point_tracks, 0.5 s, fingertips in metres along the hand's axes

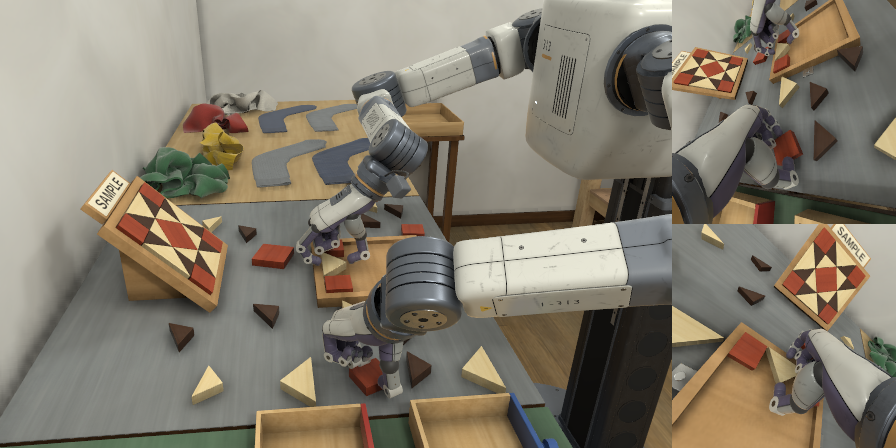R -3 70 924, 1 91 42, -99 5 -9, 28, tips 16 18 106, 16 75 108, 6 45 62, -10 43 56, -22 42 51. L 43 190 691, 1 90 43, 51 37 -78, 22, tips 17 -20 107, 17 -72 108, 6 -44 74, -10 -40 66, -21 -40 59. Camera 475, 0 -90 -43
0: (332.4, 198.1, 0.874)
1: (347.3, 263.7, 0.926)
2: (319.1, 265.4, 0.922)
3 thumb: (0.016, 0.018, 0.106)
4 index: (0.016, 0.075, 0.108)
5 middle: (0.006, 0.045, 0.062)
6 ring: (-0.010, 0.043, 0.056)
7 little: (-0.022, 0.042, 0.051)
10: (371.1, 294.0, 0.639)
11: (378.9, 385.2, 0.674)
12: (360.0, 365.4, 0.707)
13 thumb: (0.017, -0.020, 0.107)
14 index: (0.017, -0.072, 0.108)
15 middle: (0.006, -0.044, 0.074)
16 ring: (-0.010, -0.040, 0.066)
17 little: (-0.021, -0.040, 0.059)

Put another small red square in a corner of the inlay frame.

0: (331.6, 191.4, 0.868)
1: (346.8, 257.8, 0.920)
2: (318.3, 259.5, 0.916)
3 thumb: (0.016, 0.017, 0.106)
4 index: (0.016, 0.076, 0.108)
5 middle: (0.006, 0.044, 0.073)
6 ring: (-0.010, 0.040, 0.064)
7 little: (-0.022, 0.040, 0.056)
10: (372.2, 283.4, 0.634)
11: (376.6, 372.2, 0.675)
12: (364.2, 359.6, 0.696)
13 thumb: (0.017, -0.027, 0.105)
14 index: (0.018, -0.064, 0.105)
15 middle: (0.006, -0.044, 0.069)
16 ring: (-0.010, -0.040, 0.061)
17 little: (-0.020, -0.040, 0.056)
